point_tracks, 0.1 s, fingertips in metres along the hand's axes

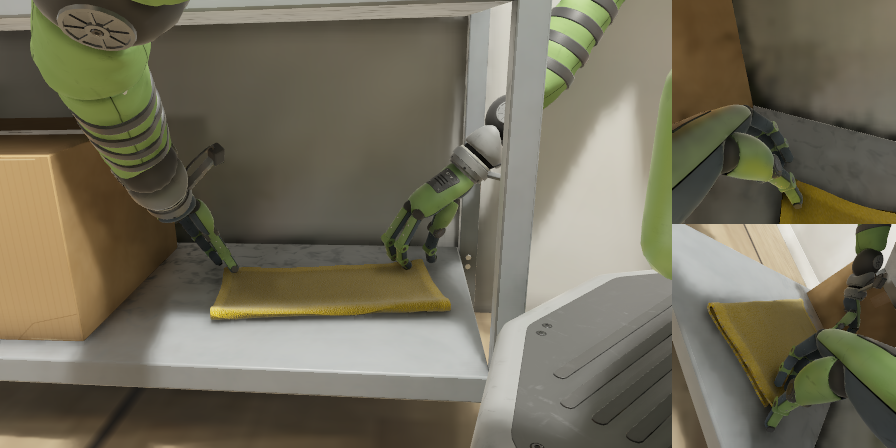R 133 52 900, -15 80 58, -90 13 -41, 35, tips 15 16 147, 23 66 144, 6 66 144. L -177 56 900, 45 75 49, 50 24 -83, 36, tips 15 -15 146, 23 -66 143, 6 -66 144. Camera 498, -3 -95 -31
0: (437.5, 192.8, 0.830)
1: (432.7, 252.8, 0.911)
2: (403.4, 258.0, 0.888)
3 thumb: (0.015, 0.016, 0.147)
4 index: (0.023, 0.066, 0.144)
5 middle: (0.006, 0.066, 0.144)
10: (180.0, 200.3, 0.841)
11: (230.3, 263.1, 0.876)
12: (218.5, 252.9, 0.923)
13 thumb: (0.015, -0.015, 0.146)
14 index: (0.023, -0.066, 0.143)
15 middle: (0.006, -0.066, 0.144)

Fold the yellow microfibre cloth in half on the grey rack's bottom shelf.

3 thumb: (0.015, 0.015, 0.147)
4 index: (0.023, 0.065, 0.144)
10: (183.2, 203.5, 0.843)
11: (233.3, 266.0, 0.879)
12: (221.4, 255.8, 0.925)
15 middle: (0.006, -0.065, 0.143)
